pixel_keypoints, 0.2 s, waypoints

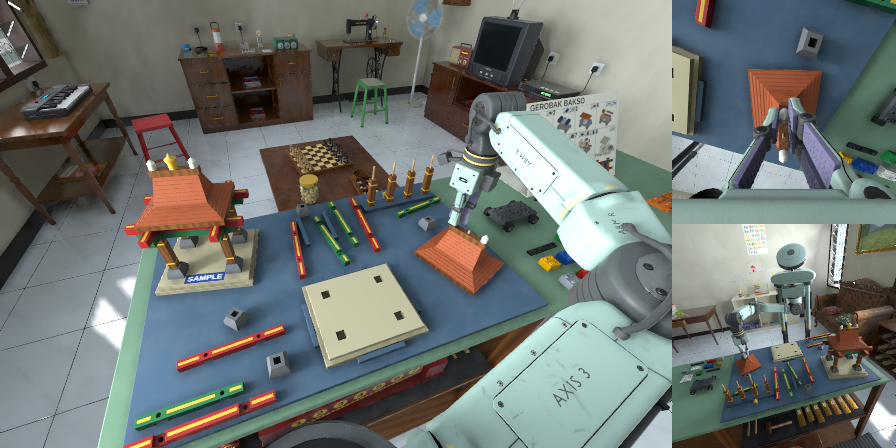R 290 -18 670, 0 75 66, 76 -43 49, 11. Base. Camera 567, 0 -75 -66

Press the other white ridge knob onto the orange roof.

R635428508617495511621490503 B500500500
